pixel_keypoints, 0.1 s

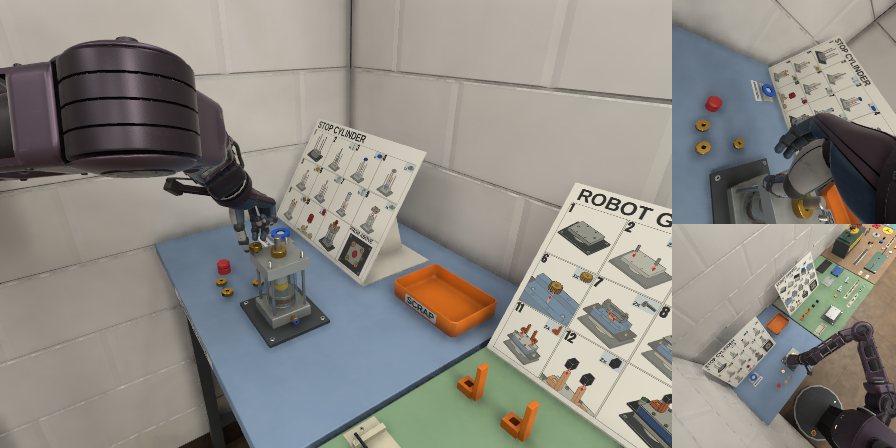R -148 29 710, 9 91 40, 29 -41 86, 29, tips 14 17 105, 20 57 105, 5 60 105, -8 34 55, -18 33 50. Base. Camera 1328, -1 -90 -44

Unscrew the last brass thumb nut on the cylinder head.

R417427488424532492435515486t498502500i499502500m500500500r500500501l500500500 B500500500
